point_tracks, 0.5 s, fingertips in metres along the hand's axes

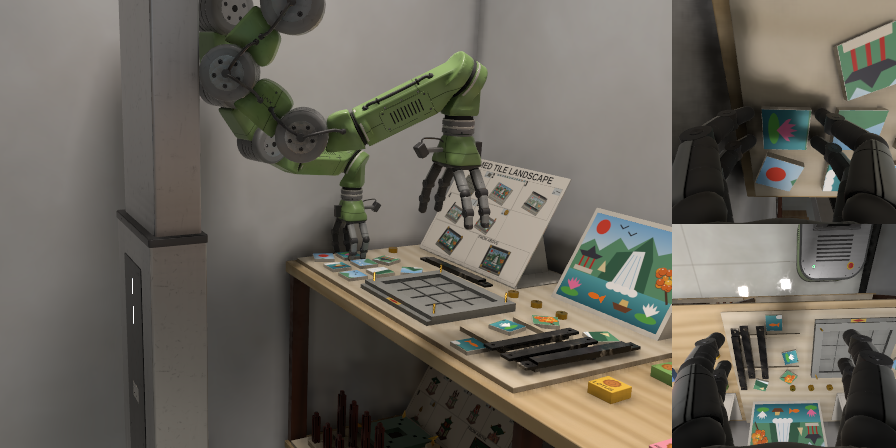R 220 -20 1464, -3 97 23, -46 -21 86, 126, tips 18 -74 147, 18 74 147, -18 74 147, -18 -74 147. L 38 77 2136, -3 97 23, 44 21 -87, 66, tips 18 42 147, 18 -41 146, -18 -41 146, -18 41 146. Base. Camera 581, 3 -97 -22
0: (455.8, 149.0, 1.437)
1: (475.5, 220.5, 1.401)
2: (429.9, 204.8, 1.527)
3 thumb: (0.018, -0.074, 0.147)
4 index: (0.018, 0.074, 0.147)
5 middle: (-0.018, 0.074, 0.147)
6 ring: (-0.018, -0.074, 0.147)
10: (350.1, 208.5, 2.109)
11: (356.1, 255.0, 2.098)
12: (341.7, 247.3, 2.173)
13 thumb: (0.018, 0.042, 0.147)
14 index: (0.018, -0.041, 0.146)
15 middle: (-0.018, -0.041, 0.146)
16 ring: (-0.018, 0.041, 0.146)
base: (0.000, 0.000, 0.000)

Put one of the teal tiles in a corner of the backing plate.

0: (456.4, 149.1, 1.438)
1: (472.4, 219.2, 1.411)
2: (433.3, 205.8, 1.519)
3 thumb: (0.018, -0.060, 0.146)
4 index: (0.018, 0.059, 0.147)
5 middle: (-0.018, 0.059, 0.147)
6 ring: (-0.018, -0.059, 0.147)
10: (349.9, 210.0, 2.109)
11: (353.3, 255.2, 2.111)
12: (343.8, 250.1, 2.161)
13 thumb: (0.018, 0.029, 0.146)
14 index: (0.018, -0.029, 0.146)
15 middle: (-0.018, -0.029, 0.146)
16 ring: (-0.018, 0.029, 0.146)
